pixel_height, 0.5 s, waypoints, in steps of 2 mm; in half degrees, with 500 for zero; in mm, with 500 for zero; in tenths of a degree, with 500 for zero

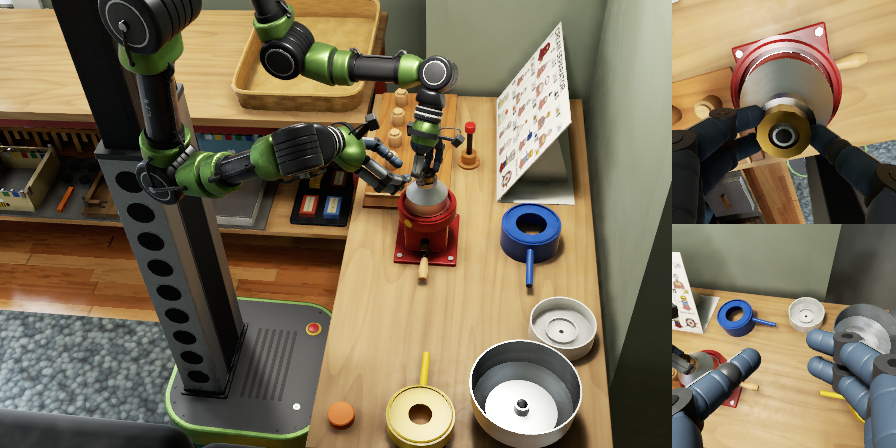R 28 977 1072, 76 64 8, 11 0 -99, 34, tips 0 -26 145, 12 25 147, -12 25 147. L 101 1224 1335, 2 100 2, -48 3 -88, 32, tips 0 26 145, 12 -23 146, -12 -23 146. Base. Camera 2190, -6 72 70, 100 9 0

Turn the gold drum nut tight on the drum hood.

R397171606500500500501t500500500i500500500m500500500 L426171483499482501509t500505500i500495500m500495500 B500500500
